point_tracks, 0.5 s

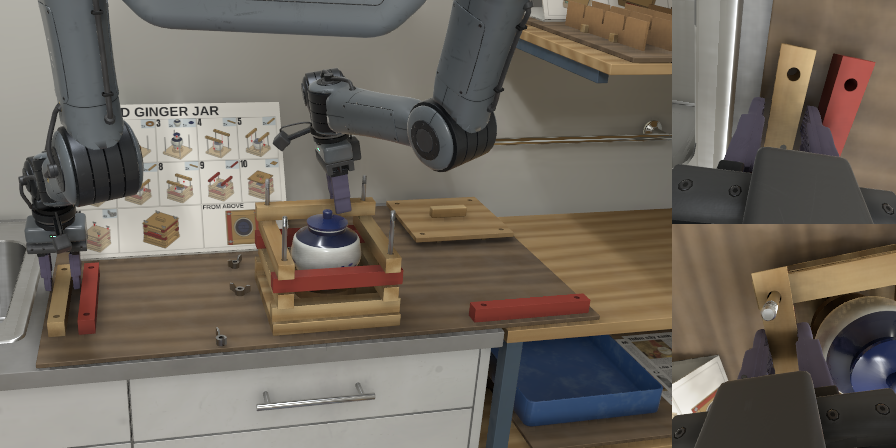R 8 -39 1466, 13 90 41, 23 37 -90, 25. L -477 98 1414, -8 85 52, 97 -5 23, 36. Base. Camera 680, 4 -92 -38
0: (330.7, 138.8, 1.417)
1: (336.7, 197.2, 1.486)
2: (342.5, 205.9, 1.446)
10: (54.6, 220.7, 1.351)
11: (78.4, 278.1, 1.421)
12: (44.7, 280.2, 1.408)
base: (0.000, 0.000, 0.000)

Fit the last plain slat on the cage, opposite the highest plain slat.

0: (330.9, 138.7, 1.417)
1: (336.2, 196.0, 1.491)
2: (343.3, 206.9, 1.441)
10: (54.6, 221.3, 1.352)
11: (67.7, 279.3, 1.417)
12: (55.7, 280.0, 1.412)
